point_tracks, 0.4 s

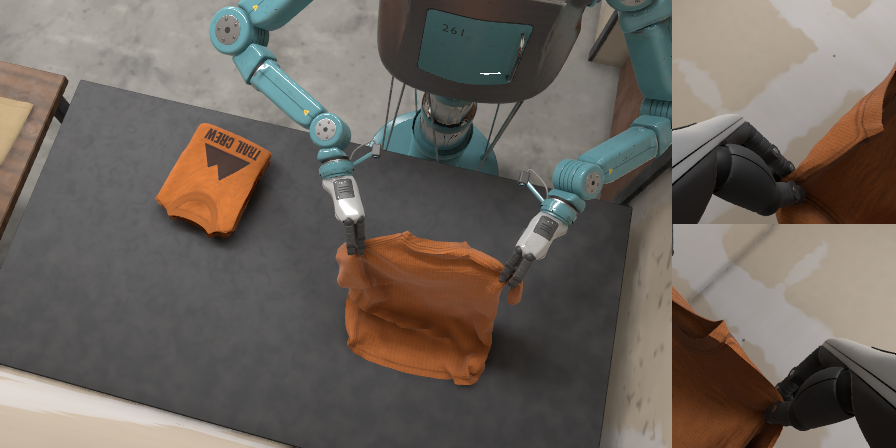R 38 44 1299, 12 86 50, 11 49 -86, 0, tips 16 40 126, 22 53 126, 4 48 125. L 321 100 1274, -35 77 53, 41 -39 83, 0, tips 16 -36 125, 22 -49 125, 4 -47 124. Base. Camera 1528, -2 -31 -95
0: (348.5, 190.7, 1.238)
1: (354.5, 243.5, 1.307)
2: (355.9, 249.0, 1.290)
3: (0.016, 0.040, 0.126)
4: (0.022, 0.053, 0.126)
5: (0.004, 0.048, 0.125)
10: (539.4, 227.3, 1.210)
11: (507.9, 274.3, 1.283)
12: (505.7, 279.1, 1.266)
13: (0.016, -0.036, 0.125)
14: (0.022, -0.049, 0.125)
15: (0.004, -0.047, 0.124)
base: (0.000, 0.000, 0.000)

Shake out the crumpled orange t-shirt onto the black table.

0: (350.5, 183.9, 1.265)
1: (356.7, 234.7, 1.337)
2: (358.3, 240.3, 1.320)
3: (0.020, 0.082, 0.102)
4: (0.018, 0.024, 0.111)
5: (0.005, 0.035, 0.117)
10: (537.6, 219.9, 1.237)
11: (506.6, 264.9, 1.312)
12: (504.2, 269.6, 1.296)
13: (0.021, -0.076, 0.104)
14: (0.017, -0.023, 0.111)
15: (0.005, -0.035, 0.117)
